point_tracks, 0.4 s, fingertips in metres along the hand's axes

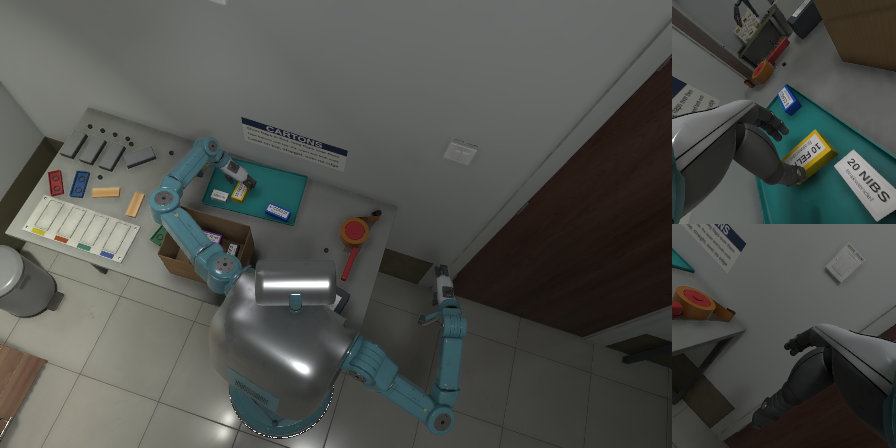R 335 206 1656, -4 7 100, 13 -99 7, 96, tips 15 -12 123, 21 106 124, 4 106 126. L -363 -149 1883, -4 35 93, -94 -33 8, 56, tips 15 -11 124, 21 -83 126, 4 -82 126. Base. Camera 1758, 8 -40 -91
0: (444.7, 286.9, 1.536)
1: (433.3, 302.1, 1.652)
2: (437.2, 267.5, 1.660)
3 thumb: (0.015, -0.012, 0.123)
4 index: (0.021, 0.106, 0.124)
5 middle: (0.004, 0.106, 0.126)
10: (234.8, 169.4, 1.770)
11: (230.2, 180.5, 1.886)
12: (248.8, 186.9, 1.879)
13 thumb: (0.015, -0.011, 0.124)
14 index: (0.021, -0.083, 0.126)
15 middle: (0.004, -0.082, 0.126)
base: (0.000, 0.000, 0.000)

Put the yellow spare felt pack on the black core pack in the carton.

3 thumb: (0.015, -0.013, 0.124)
4 index: (0.021, 0.105, 0.124)
5 middle: (0.004, 0.106, 0.125)
10: (236.0, 175.2, 1.808)
11: (231.4, 185.8, 1.923)
12: (249.6, 192.1, 1.917)
14 index: (0.021, -0.082, 0.125)
15 middle: (0.004, -0.083, 0.126)
